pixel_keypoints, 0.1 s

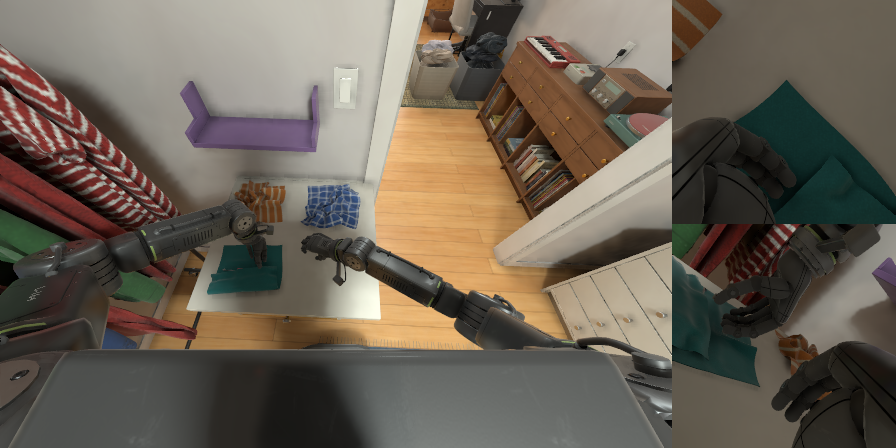R -78 96 719, -31 37 88, -83 -56 -6, 30, tips 13 18 104, 18 61 105, 3 61 105, -11 61 103, -23 62 91. L -240 122 721, 5 96 27, 7 27 -96, 30, tips 13 -18 104, 17 -60 105, 3 -61 105, -11 -61 102, -23 -63 92. Base. Head 0 57. Camera 1547, 1 -53 -85

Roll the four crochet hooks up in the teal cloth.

R484527500482550500467536499t500500500m500500500l500500500 L421504514423563508428551520t500500500i500500500m500499500r500501500l500500500 B500500500
